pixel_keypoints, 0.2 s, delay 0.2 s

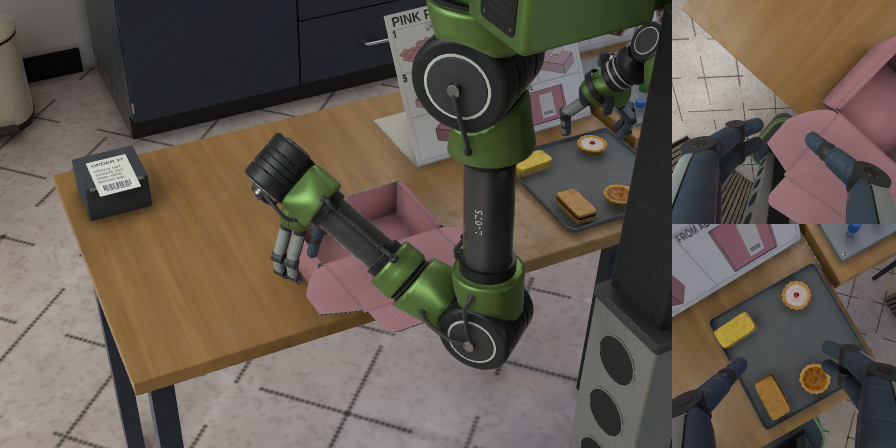R 480 -177 1968, 3 53 85, 100 -1 -2, 81, tips 0 -49 145, 12 48 147, -12 49 147. L -52 57 1631, -5 77 64, 49 -54 68, 45, tips 0 32 145, 12 -30 146, -12 -30 146. Base. Camera 2009, -1 -79 -62

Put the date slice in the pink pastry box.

R759333492727409484765402490t500519498i500484499m500484499 L468464500477535501454573499t500500500i500500500m500500500 B500500500
